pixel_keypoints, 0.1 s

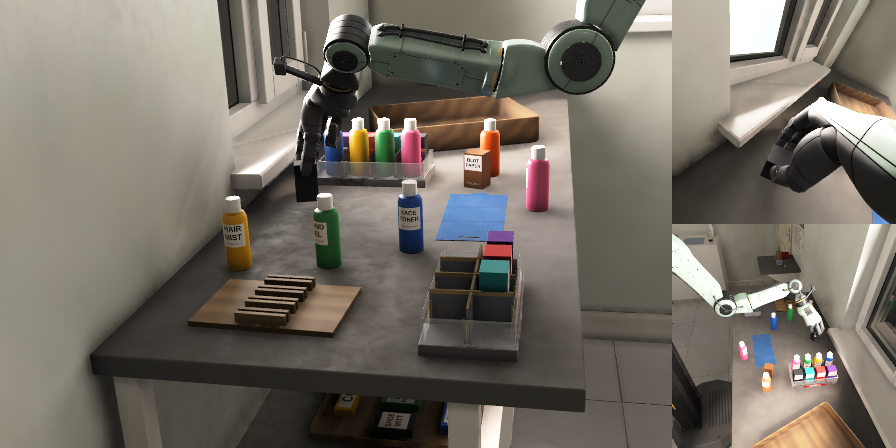R -52 -110 1464, -21 92 32, -3 -34 94, 29, tips 20 31 148, 31 79 150, 9 80 150, -13 49 72. Base. Camera 482, -6 -94 -34

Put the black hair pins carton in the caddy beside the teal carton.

R507308486492411493493403484t501509498i499495499m500495498r500500498
